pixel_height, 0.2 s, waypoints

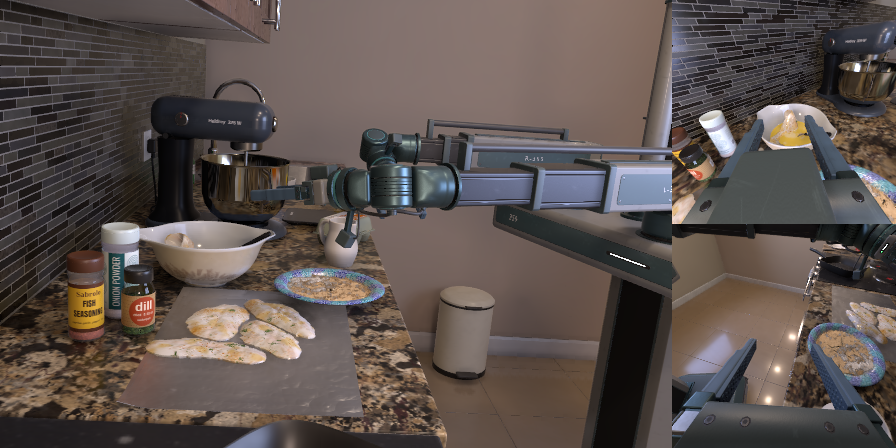R 161 282 1357, 24 48 -85, -96 0 -27, 80. L -97 216 1125, -82 20 54, 55 0 84, 60. Camera 419, 2 23 97, 100 -7 0

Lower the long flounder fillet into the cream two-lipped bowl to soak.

done
